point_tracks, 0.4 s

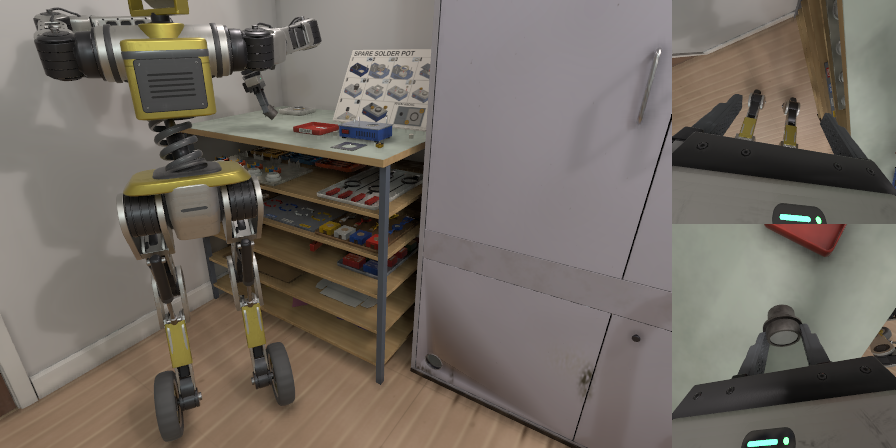R -264 -439 1553, 34 85 40, 2 41 -91, 44. L -538 -432 1367, 3 91 41, 93 -17 31, 110. Base. Camera 1156, -3 -91 -41
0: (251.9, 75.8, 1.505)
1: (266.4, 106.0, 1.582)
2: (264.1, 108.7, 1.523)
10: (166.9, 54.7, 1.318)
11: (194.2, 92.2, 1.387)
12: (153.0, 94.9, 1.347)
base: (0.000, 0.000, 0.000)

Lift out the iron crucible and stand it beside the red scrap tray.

0: (267.9, 74.4, 1.493)
1: (272.4, 107.0, 1.567)
2: (270.6, 109.3, 1.518)
10: (166.8, 54.6, 1.318)
11: (194.1, 92.2, 1.387)
12: (152.9, 94.8, 1.347)
